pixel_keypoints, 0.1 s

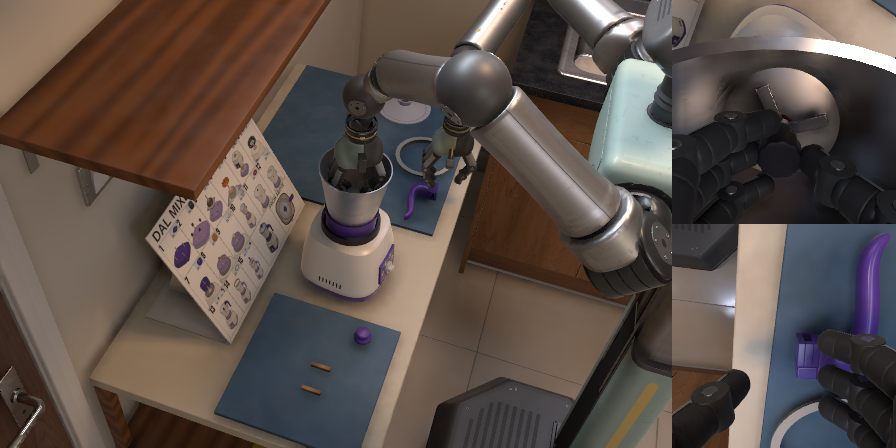R 255 -111 1742, -5 67 74, -99 -12 5, 41, tips 0 -30 145, 23 29 147, 0 29 147, -23 29 146. L 37 -65 1477, -5 67 74, 99 -3 10, 21, tips 0 18 144, 23 -12 145, 0 -21 147, -23 -12 145. Base. Camera 1291, 5 -67 -74

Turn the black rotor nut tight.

R616370500622430500594425500t500499500i500500500m500500500r500500500 L521381501524449500511450501t500498499i500500500m500503499r500500500 B500500500
